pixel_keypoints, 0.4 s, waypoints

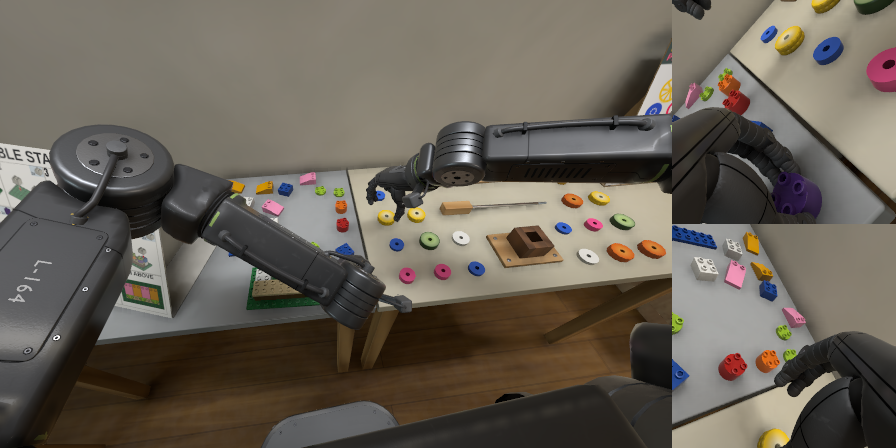R 101 -34 546, 0 64 77, -64 -59 49, 53, tips 12 6 105, 20 72 106, 5 73 106, -8 34 55, -18 33 50. L 39 129 547, 1 63 77, -4 77 -63, 26, tips 13 -18 104, 20 -56 105, 5 -57 105, -8 -34 55, -18 -33 49. Base. Head -10 50. Camera 522, 0 -64 -77

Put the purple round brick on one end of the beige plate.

R557402500562490497534459503t500500500i500500500m500500500l500499500 L507515403505582428507561412t502477494i499511497m500511496r500500497l501500497
